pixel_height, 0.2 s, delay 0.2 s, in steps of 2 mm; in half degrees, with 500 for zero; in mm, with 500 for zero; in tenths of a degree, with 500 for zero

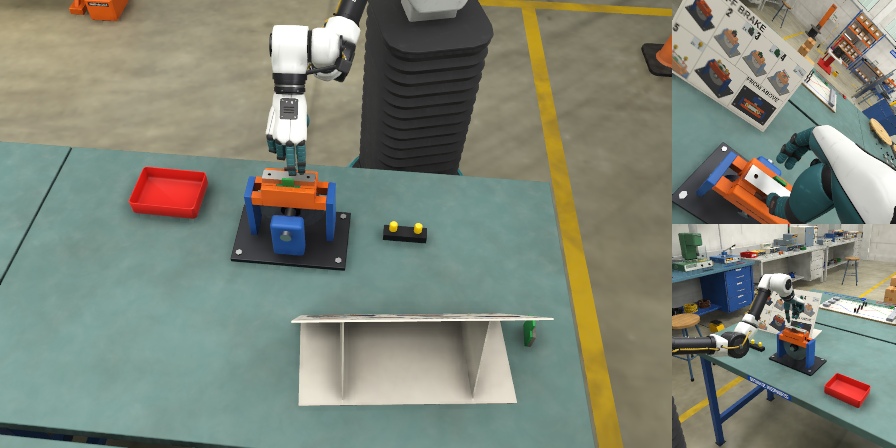R -72 843 809, 0 100 -1, -4 -1 -100, 38, tips 15 21 124, 23 73 125, 7 73 125, -10 40 66, -22 39 60. Base. Camera 1946, 0 79 61, 100 0 0

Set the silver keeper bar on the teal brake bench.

R271167537501506500499t500500500i500500500m500500500r500500500l500500500 B500500500
